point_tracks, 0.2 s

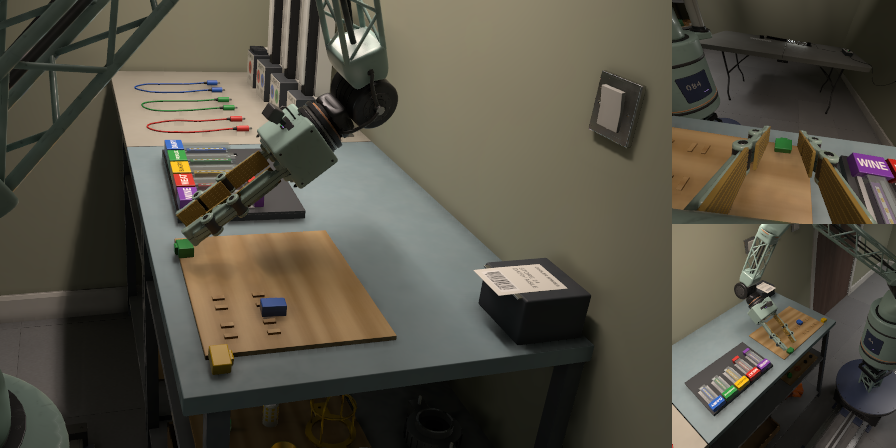R -224 -5 1202, -80 60 0, -32 -42 85, 56. Base. Camera 1438, 9 -91 -41
0: (255.2, 174.8, 1.202)
1: (199.6, 229.7, 1.170)
2: (192.2, 210.3, 1.234)
base: (0.000, 0.000, 0.000)

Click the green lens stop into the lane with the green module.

0: (253.5, 183.3, 1.211)
1: (198.9, 238.4, 1.178)
2: (190.7, 218.8, 1.242)
